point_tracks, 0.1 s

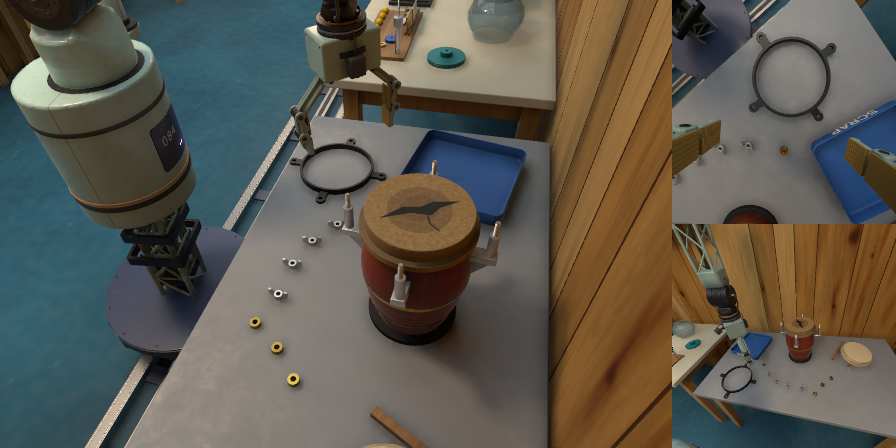R 28 -187 1050, 8 69 72, 90 -36 25, 176. Base. Camera 1470, -7 -69 -72
0: (344.8, 86.1, 0.964)
1: (306.6, 150.8, 1.026)
2: (388.0, 122.0, 1.075)
base: (0.000, 0.000, 0.000)

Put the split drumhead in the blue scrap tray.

0: (348.6, 63.7, 0.901)
1: (307.0, 133.8, 0.961)
2: (393.7, 104.7, 1.012)
